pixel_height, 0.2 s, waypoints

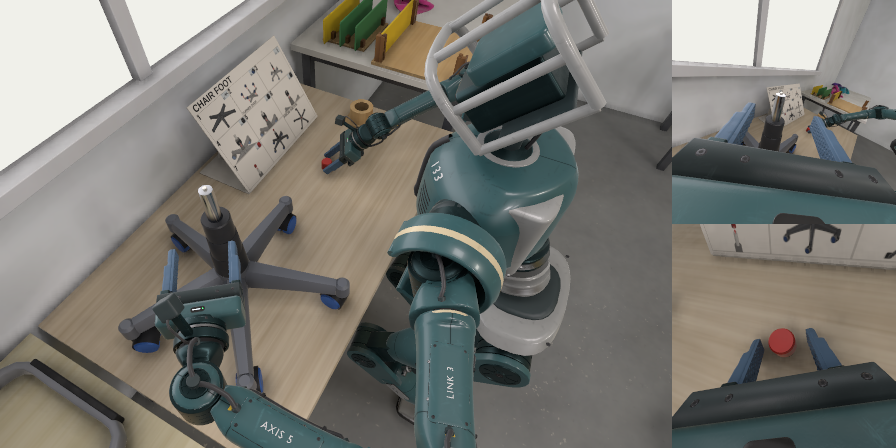R -22 935 973, -71 71 1, 3 1 100, 60. L -201 536 355, -18 3 98, 98 0 18, 78. Base. Camera 955, 0 79 61, 100 0 0

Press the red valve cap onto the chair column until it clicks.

R327161020500499501462 L202254419499500499500 B500500500
